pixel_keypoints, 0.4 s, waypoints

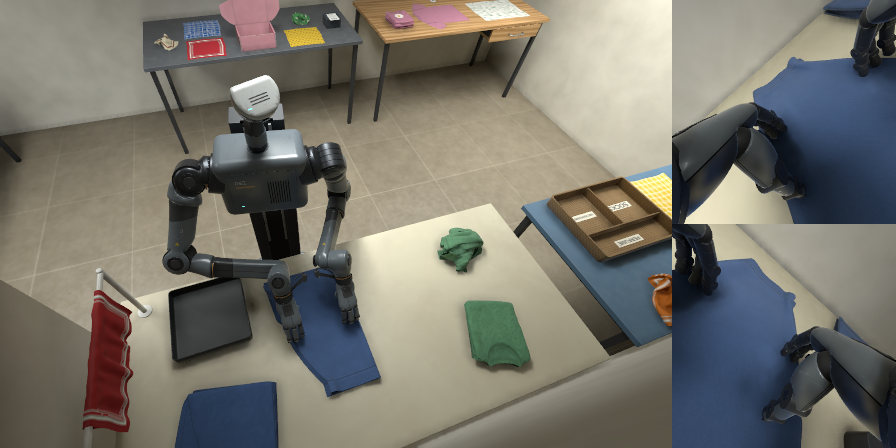R -150 373 1237, -4 58 81, 34 77 -54, 80, tips 16 -1 124, 28 94 125, 6 95 124, -17 95 121. L 25 327 1274, -5 59 81, -33 -77 54, 80, tips 17 2 124, 28 -95 125, 6 -95 124, -17 -95 121. Base. Camera 1252, 4 -59 -81

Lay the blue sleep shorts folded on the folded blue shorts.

R457631506456633503463666508t500500500i500500500m500500500r500500500 L508607506501611503509643508t500500500i500500500m500500500r500500500 B500500500
